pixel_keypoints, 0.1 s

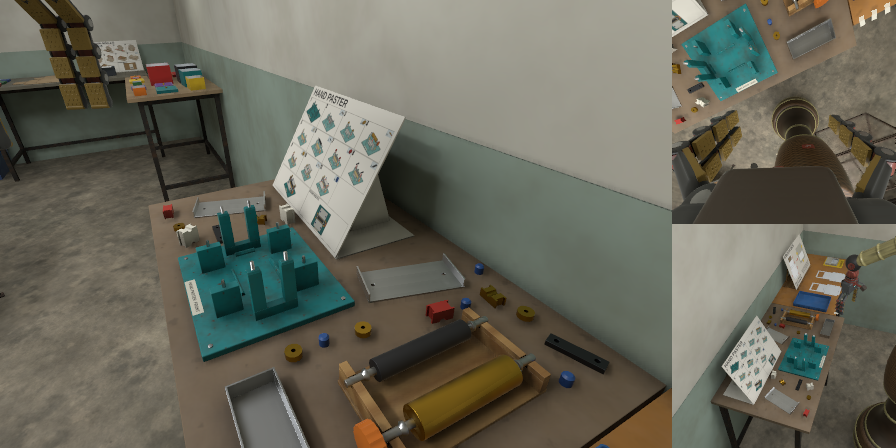R -264 -92 352, 3 87 48, 7 48 -87, 132. Base. Camera 433, -3 -87 -49

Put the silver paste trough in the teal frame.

R156130499256325500159389500 B530499500
